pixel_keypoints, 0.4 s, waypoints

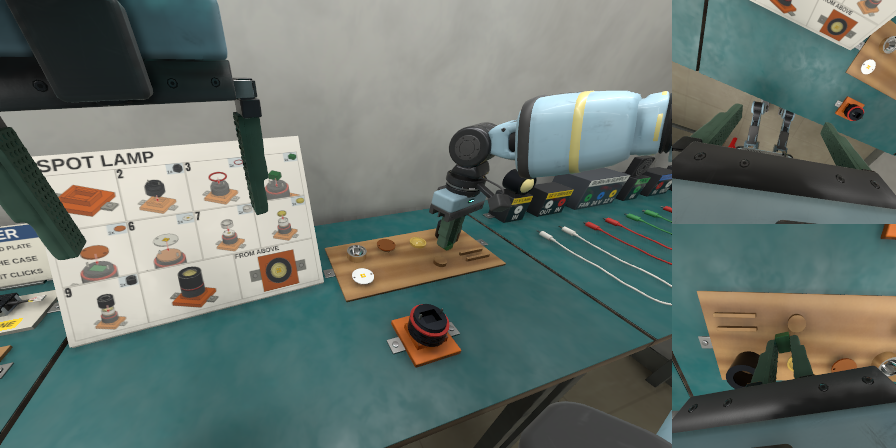R 248 34 554, -1 85 53, -86 26 -44, 19. L -118 -8 179, 0 85 53, 88 -25 40, 110. Base. Camera 378, 0 -85 -53

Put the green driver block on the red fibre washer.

R627435403614512419607521410 L249152499
